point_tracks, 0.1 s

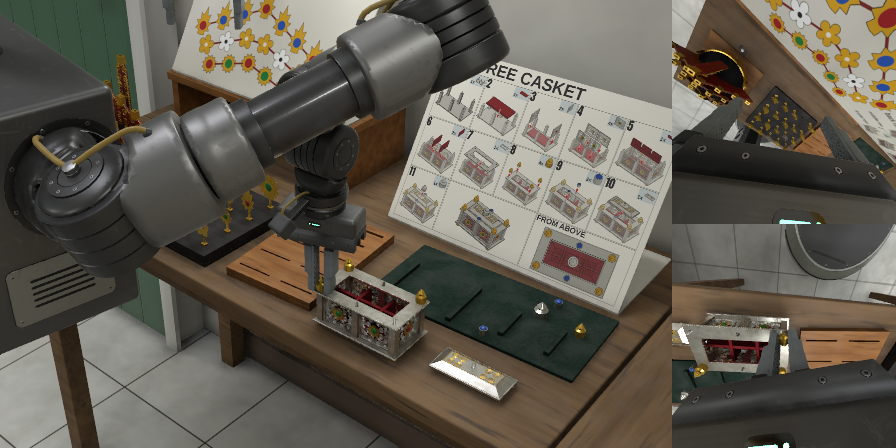R -20 80 1233, -1 85 52, -93 -20 31, 13. L -225 -351 1525, 0 85 52, 98 10 -17, 110. Base. Camera 788, 1 -85 -52
0: (320.5, 205.7, 1.171)
1: (331.6, 283.1, 1.228)
2: (309.7, 277.9, 1.238)
10: (198.2, -53.3, 1.462)
11: (240.2, 20.4, 1.514)
12: (167.6, 15.3, 1.536)
base: (0.000, 0.000, 0.000)

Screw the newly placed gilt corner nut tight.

0: (320.6, 205.8, 1.171)
1: (337.0, 283.9, 1.227)
2: (304.5, 277.3, 1.240)
10: (198.4, -53.4, 1.463)
11: (240.4, 20.3, 1.514)
12: (167.8, 15.3, 1.536)
